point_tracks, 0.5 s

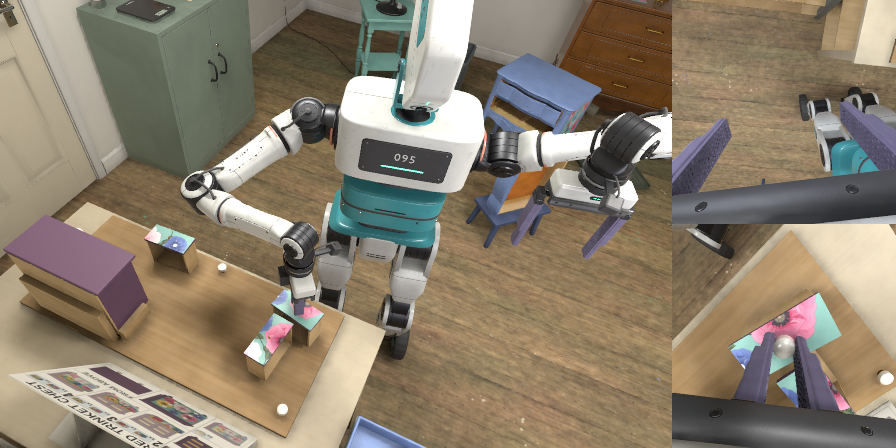R -96 201 1099, -9 65 75, 27 74 -61, 23. L 421 39 861, -8 65 75, -98 -18 4, 128. Base. Camera 1106, 8 -65 -75
0: (297.6, 277.1, 1.008)
1: (294.7, 296.7, 1.112)
2: (298.4, 311.6, 1.086)
10: (582.2, 200.4, 0.770)
11: (513.0, 236.1, 0.864)
12: (589.4, 249.9, 0.857)
base: (0.000, 0.000, 0.000)

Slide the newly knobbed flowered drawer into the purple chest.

0: (297.5, 277.6, 1.010)
1: (294.3, 294.5, 1.119)
2: (298.7, 314.7, 1.083)
10: (582.1, 200.7, 0.770)
11: (512.9, 236.3, 0.864)
12: (589.3, 250.1, 0.857)
